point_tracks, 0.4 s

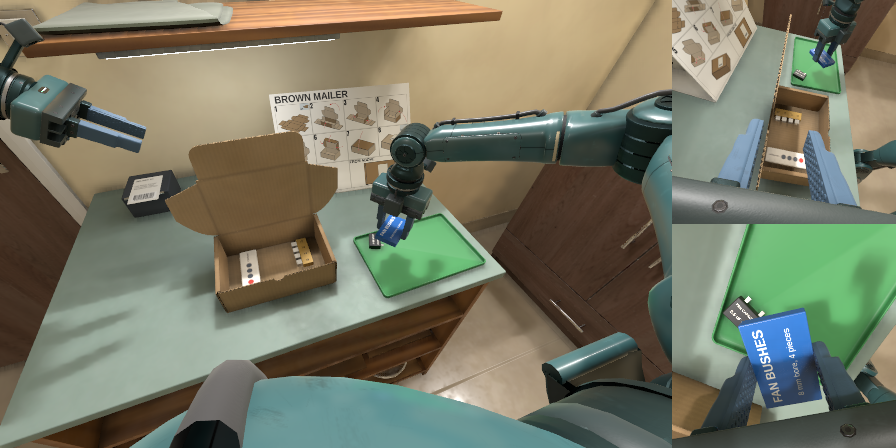R 129 9 635, -1 70 72, 85 39 -36, 49. L -326 -140 453, 78 22 58, 31 68 -67, 37. Base. Head -18 45. Camera 564, 0 -71 -71
0: (401.7, 185.0, 0.549)
1: (378.2, 221.3, 0.648)
2: (406.3, 233.3, 0.623)
10: (27.8, 100.5, 0.383)
11: (130.0, 144.7, 0.434)
12: (136.2, 128.2, 0.472)
base: (0.000, 0.000, 0.000)
head: (-0.316, 0.785)

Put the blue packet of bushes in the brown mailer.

0: (364.5, 175.9, 0.544)
1: (348.5, 220.6, 0.627)
2: (370.2, 218.8, 0.633)
10: (28.0, 100.9, 0.383)
11: (130.2, 145.0, 0.434)
12: (136.3, 128.5, 0.473)
head: (-0.313, 0.785)
